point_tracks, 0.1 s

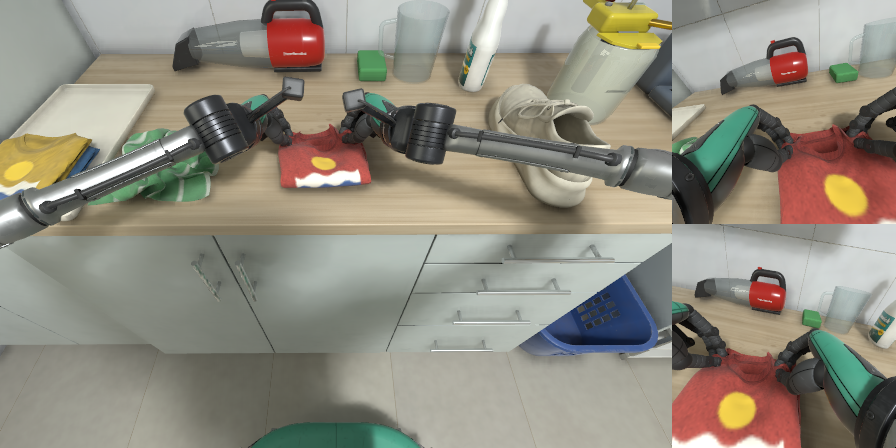R 21 -164 599, -49 26 83, 11 -93 35, 0, tips 16 43 122, 23 55 125, 7 56 124, -10 43 56, -22 42 51. L -93 -159 598, 37 26 89, 33 86 -38, 0, tips 16 -41 122, 23 -55 124, 6 -54 124, -10 -43 56, -22 -41 51. Base. Head 0 46. Camera 1292, 0 -60 -80
0: (386.8, 97.5, 0.500)
1: (345.9, 139.6, 0.596)
2: (346.9, 130.7, 0.603)
3: (0.016, 0.043, 0.122)
4: (0.023, 0.055, 0.125)
5: (0.007, 0.056, 0.124)
6: (-0.010, 0.043, 0.056)
7: (-0.022, 0.042, 0.051)
10: (245.2, 98.3, 0.490)
11: (286.4, 141.4, 0.594)
12: (283.5, 133.2, 0.601)
13: (0.016, -0.041, 0.122)
14: (0.023, -0.055, 0.124)
15: (0.006, -0.054, 0.124)
16: (-0.010, -0.043, 0.056)
17: (-0.022, -0.041, 0.051)
base: (0.000, 0.000, 0.000)
head: (0.001, 0.801)

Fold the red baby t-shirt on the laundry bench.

0: (386.9, 94.6, 0.498)
1: (345.9, 137.4, 0.594)
2: (346.9, 128.5, 0.601)
3: (0.017, 0.057, 0.116)
4: (0.022, 0.048, 0.122)
5: (0.006, 0.049, 0.121)
7: (-0.021, 0.042, 0.051)
10: (244.7, 95.9, 0.488)
11: (286.2, 139.5, 0.591)
12: (283.3, 131.3, 0.599)
13: (0.017, -0.054, 0.117)
14: (0.022, -0.048, 0.121)
15: (0.006, -0.048, 0.121)
17: (-0.021, -0.041, 0.051)
